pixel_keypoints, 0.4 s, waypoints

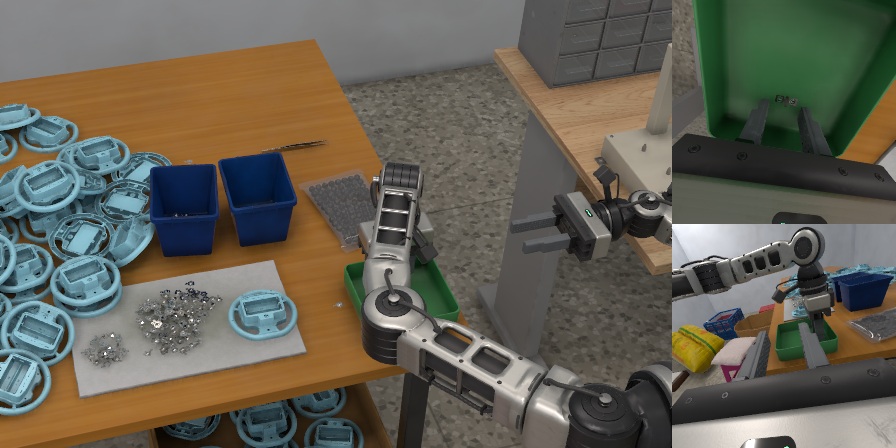R 295 19 1753, -96 17 -24, -29 -65 70, 38. L 91 92 1838, -3 74 67, -96 17 -24, 38. Camera 1304, 3 -75 -66

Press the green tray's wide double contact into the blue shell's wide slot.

L559503500540587501569578500
